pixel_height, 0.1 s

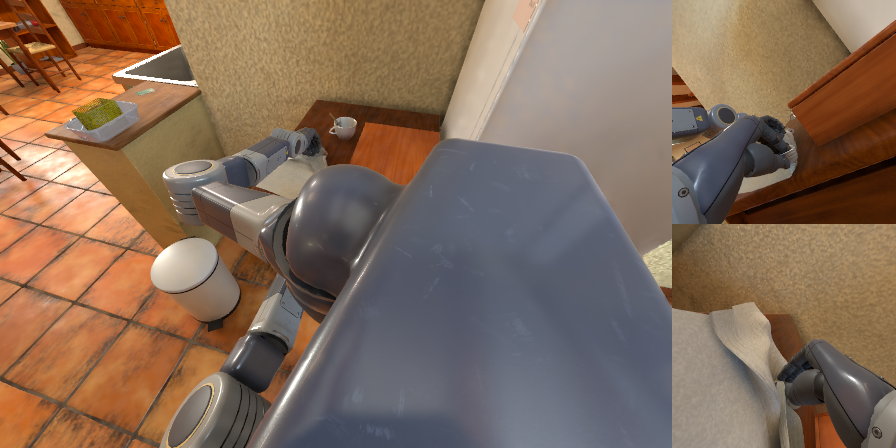R -90 519 767, 36 87 34, -16 -30 94, 0, tips 10 44 123, 16 58 126, 3 51 124, -12 48 122, -27 50 109. L -27 504 511, 6 73 68, -6 68 -73, 0, tips 10 -44 125, 22 -52 126, 6 -54 128, -12 -47 122, -28 -48 110. Camera 533, 0 76 64, 100 0 0

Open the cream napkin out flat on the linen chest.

R309151018501501501500t509528486i504480492m502493497r500500500l500500500 L326200029500501500500t510461480i497520490m499517491l500499500
